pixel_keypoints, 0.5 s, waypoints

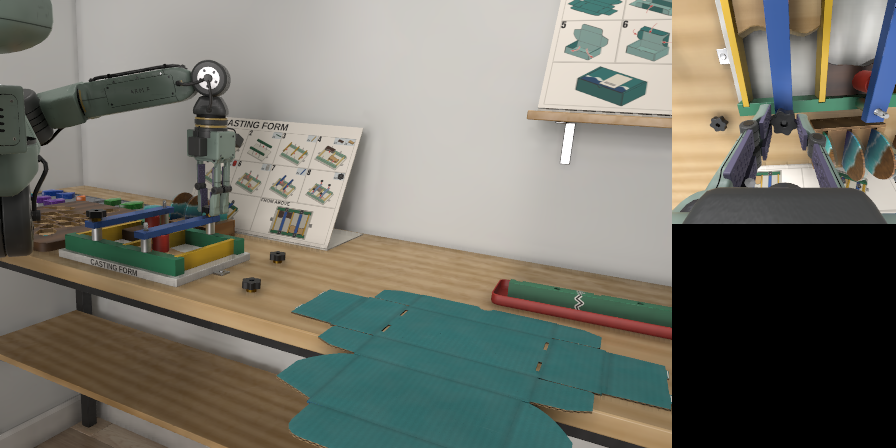R -253 -40 1117, -5 97 22, -85 -16 50, 32. Base. Camera 1173, 6 -97 -22

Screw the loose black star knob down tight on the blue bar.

R378364494391457492366450496 B500500500
